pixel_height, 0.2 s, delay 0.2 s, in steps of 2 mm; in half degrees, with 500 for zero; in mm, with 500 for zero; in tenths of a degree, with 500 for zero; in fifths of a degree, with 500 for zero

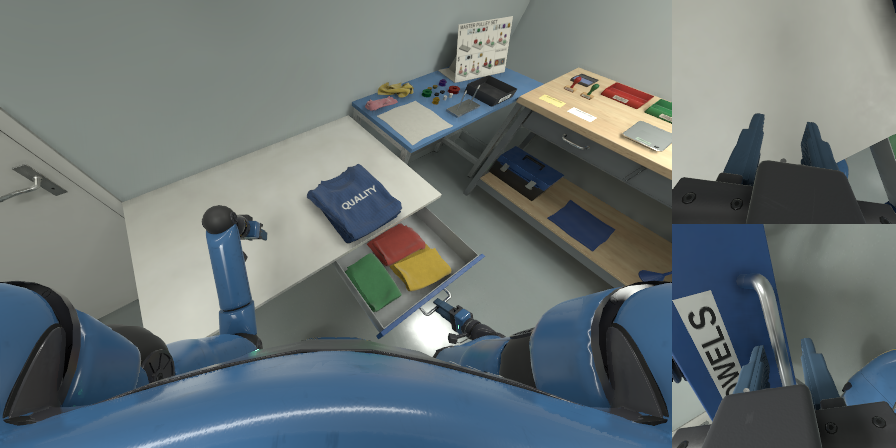R 414 939 210, -44 59 68, 32 81 -50, 34. L -270 671 381, 7 94 33, 100 -7 -2, 40. Base. Head 0 57. Camera 1632, 0 84 54, 100 0 0

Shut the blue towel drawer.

R438305346500500500466 L256235481 B500500500 E501500
